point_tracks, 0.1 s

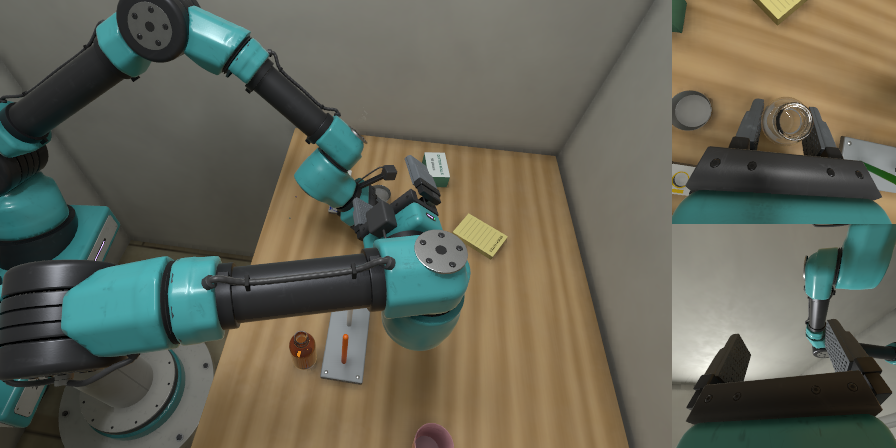R 78 -50 578, -10 -77 63, -66 53 53, 94. L 101 -7 887, 70 47 54, -7 80 -60, 48. Camera 780, 1 -60 -80
0: (406.2, 256.5, 0.502)
1: (419.0, 165.1, 0.547)
2: (361.2, 210.0, 0.608)
10: (343.1, 192.7, 0.823)
11: (380.1, 232.3, 0.867)
12: (380.3, 208.2, 0.907)

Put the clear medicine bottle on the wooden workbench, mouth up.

0: (406.4, 256.6, 0.502)
1: (419.0, 165.1, 0.547)
2: (361.2, 210.0, 0.608)
10: (342.8, 193.3, 0.825)
11: (379.8, 231.0, 0.872)
12: (380.0, 210.5, 0.907)
